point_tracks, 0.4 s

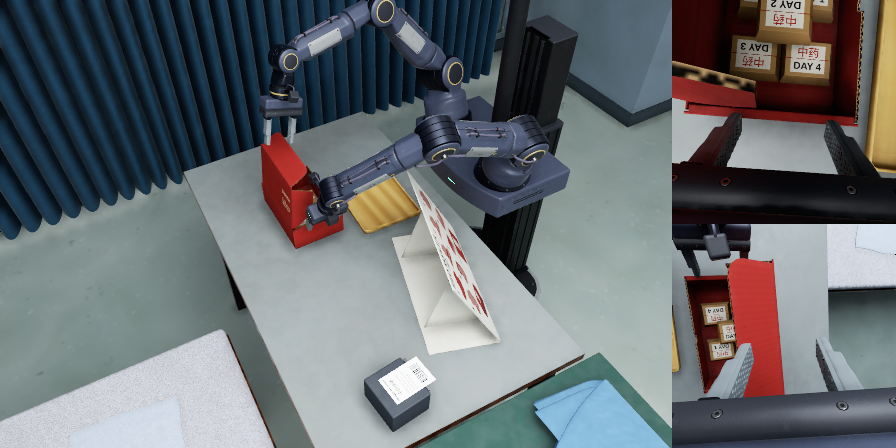R -160 -238 1668, -10 90 43, -86 14 -49, 60. L -39 -9 1775, -15 35 92, 89 -36 28, 79. Base. Camera 2132, -6 -69 -72
0: (280.6, 96.2, 1.616)
1: (290.8, 137.4, 1.687)
2: (264.9, 139.4, 1.648)
10: (327.3, 205.0, 1.664)
11: (336.6, 214.3, 1.789)
12: (306.8, 226.1, 1.761)
base: (0.000, 0.000, 0.000)

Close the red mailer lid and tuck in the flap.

0: (268.2, 109.6, 1.621)
1: (286.1, 146.2, 1.699)
2: (260.0, 153.0, 1.671)
10: (327.8, 206.8, 1.672)
11: (337.5, 216.3, 1.796)
12: (307.7, 228.3, 1.769)
